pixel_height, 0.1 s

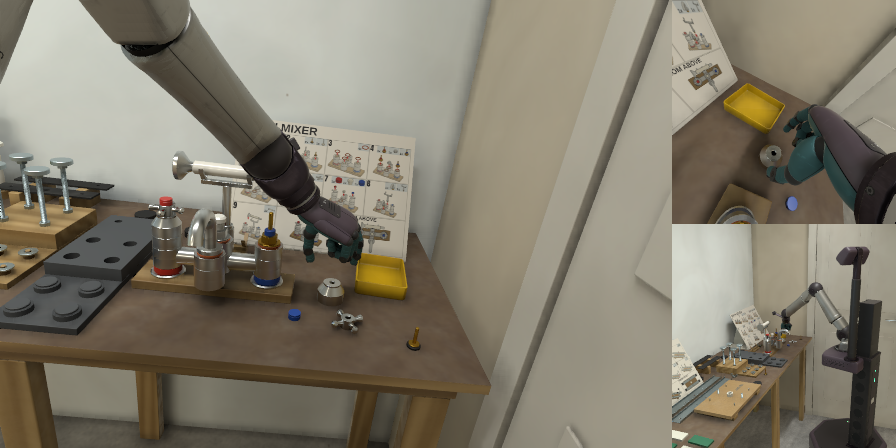R 33 320 652, 4 96 27, 100 -4 2, 42, tips 15 8 124, 15 85 125, 6 44 74, -10 40 65, -22 39 59. Base. Camera 407, 4 36 93, 99 -12 0

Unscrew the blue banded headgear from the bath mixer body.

R324218159502519501499t500500500i500500500m500500500r500500500l501500500
